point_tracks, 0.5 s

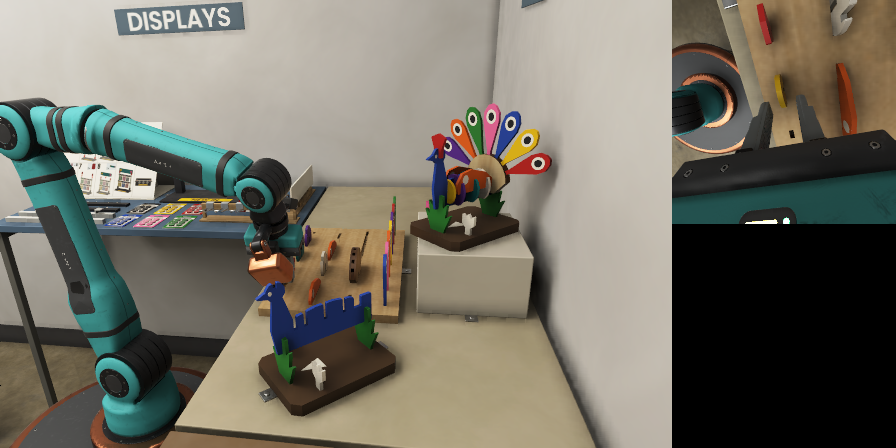R -117 110 1011, 8 81 57, 99 2 -17, 30. Camera 1351, -4 -94 -35
0: (271.7, 229.3, 0.942)
1: (269.2, 274.0, 1.015)
2: (291.9, 274.8, 1.007)

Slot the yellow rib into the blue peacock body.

0: (271.9, 232.5, 0.948)
1: (276.2, 277.0, 1.019)
2: (285.3, 277.3, 1.015)
